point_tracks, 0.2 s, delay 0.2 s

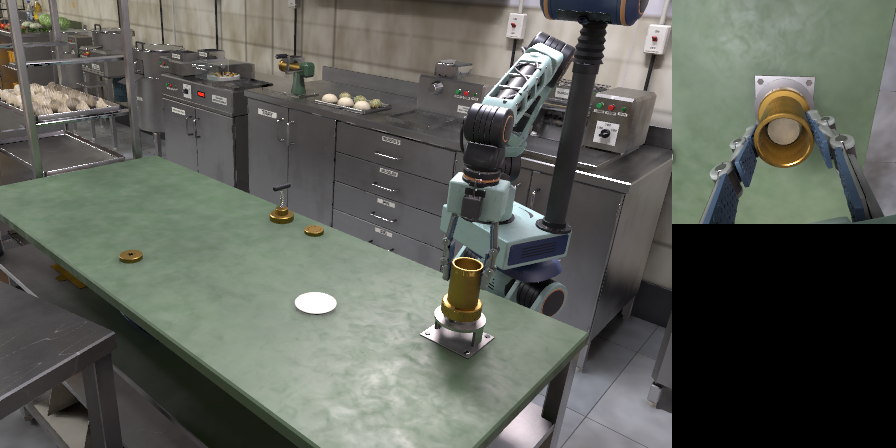R 244 91 1098, -5 92 39, 90 21 -39, 57. Base. Camera 644, 4 -92 -39
0: (474.5, 212.2, 1.051)
1: (445.6, 266.6, 1.113)
2: (486.2, 276.7, 1.083)
base: (0.000, 0.000, 0.000)

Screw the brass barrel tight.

0: (475.1, 211.7, 1.051)
1: (450.2, 265.4, 1.116)
2: (482.3, 276.6, 1.081)
